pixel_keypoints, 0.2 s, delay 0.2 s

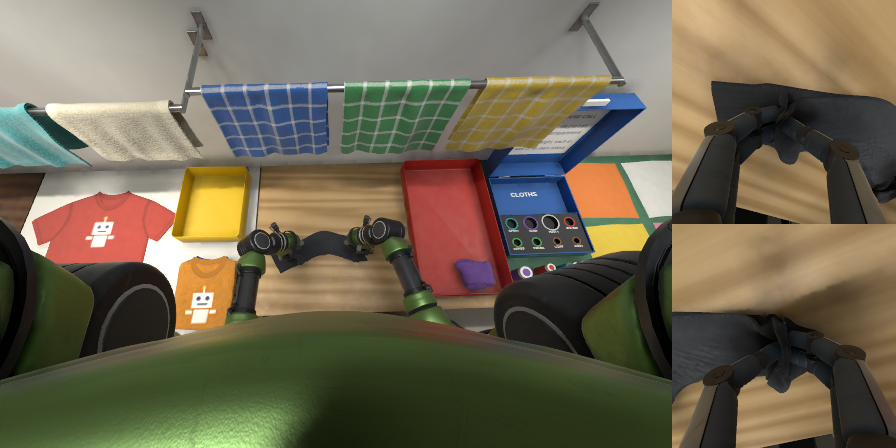R 83 91 973, 2 37 93, 98 19 -9, 3, tips 0 -9 141, 12 11 143, -12 11 143. L -155 102 960, 5 34 94, 87 -48 13, 1, tips 0 6 142, 12 -13 145, -12 -11 145. Base. Head 0 69. Camera 956, 0 -36 -93

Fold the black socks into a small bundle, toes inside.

R523520503519535502522536503t500509497i500493498m500492498 L449527500458539499455542501t500489495i500511496m500511496 E501499
